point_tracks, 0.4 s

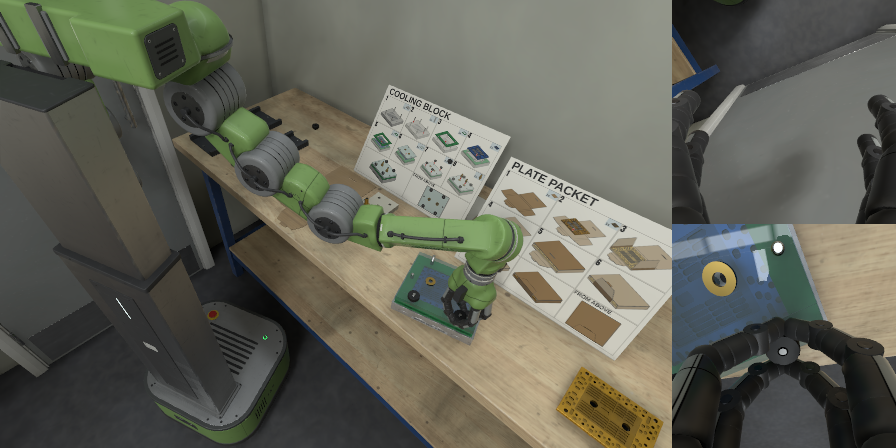R 278 204 866, -1 71 71, 59 57 -57, 0, tips 19 -5 144, 18 7 143, -18 3 146, -18 -4 146. L -850 -129 1306, 0 70 71, -93 25 -25, 126, tips 18 74 147, 18 -74 147, -18 -74 147, -18 74 147. Base. Camera 832, 0 -70 -71
0: (473.4, 282.3, 0.782)
1: (456.0, 311.4, 0.872)
2: (463.0, 317.7, 0.861)
3: (0.019, -0.005, 0.144)
4: (0.018, 0.007, 0.143)
5: (-0.018, 0.003, 0.146)
6: (-0.018, -0.004, 0.146)
10: (64.8, 155.1, 1.221)
11: (58.3, 189.7, 1.288)
12: (106.0, 179.8, 1.324)
13: (0.018, 0.074, 0.147)
14: (0.018, -0.074, 0.147)
15: (-0.018, -0.074, 0.147)
16: (-0.018, 0.074, 0.147)
base: (0.000, 0.000, 0.000)

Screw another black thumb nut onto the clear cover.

0: (474.5, 280.9, 0.783)
1: (452.5, 310.4, 0.873)
2: (469.1, 315.8, 0.863)
3: (0.018, -0.018, 0.146)
4: (0.018, 0.018, 0.147)
5: (-0.018, 0.018, 0.146)
6: (-0.018, -0.018, 0.146)
10: (65.2, 155.0, 1.220)
11: (58.6, 189.5, 1.287)
12: (106.3, 179.7, 1.324)
